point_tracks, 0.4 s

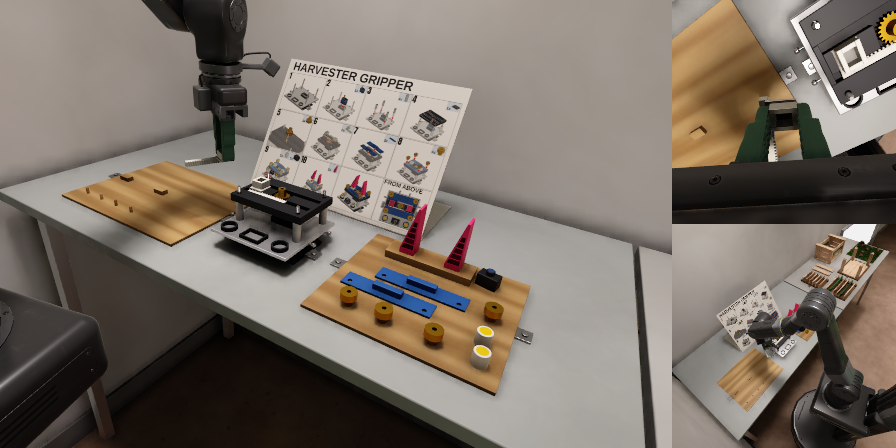R -200 -132 770, -8 88 47, 54 44 -72, 23. Base. Camera 399, 7 -88 -47
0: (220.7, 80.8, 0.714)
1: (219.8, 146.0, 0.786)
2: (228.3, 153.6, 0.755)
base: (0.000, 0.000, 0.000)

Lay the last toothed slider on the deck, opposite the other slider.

0: (256.8, 84.2, 0.682)
1: (258.2, 154.0, 0.747)
2: (257.1, 158.0, 0.729)
